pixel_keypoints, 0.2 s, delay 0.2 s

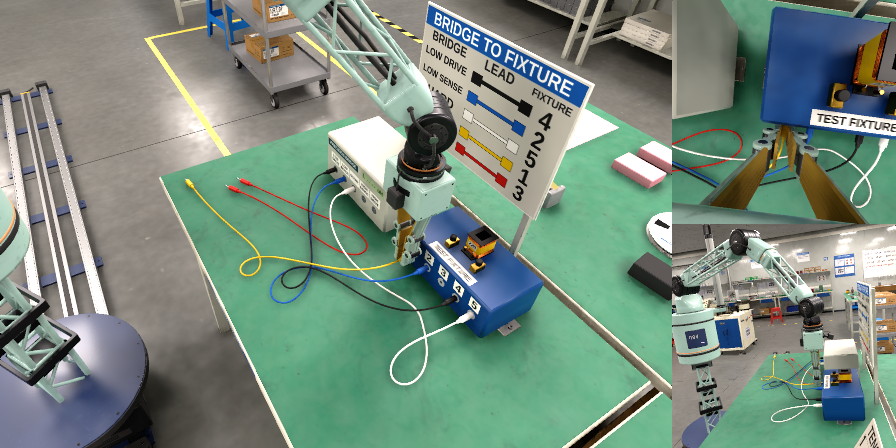R 156 65 1039, -1 71 70, 50 61 -61, 11. Base. Camera 841, 1 -71 -71

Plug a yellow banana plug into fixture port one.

R579481504570535501575543507
